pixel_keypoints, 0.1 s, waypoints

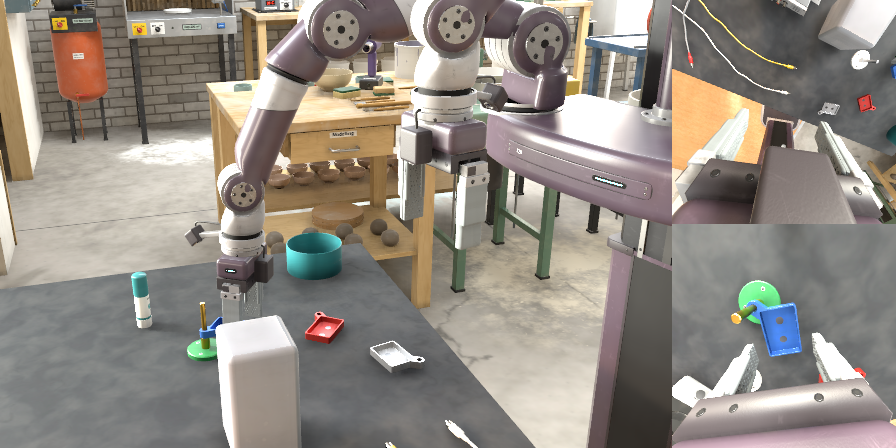R -147 155 1198, -2 94 35, 26 -33 91, 74. L 118 -3 855, 1 93 37, -50 -31 81, 94. Base. Camera 633, -1 -93 -37

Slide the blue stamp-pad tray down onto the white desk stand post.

R407549503397672503418632503 L605342500 B501500500
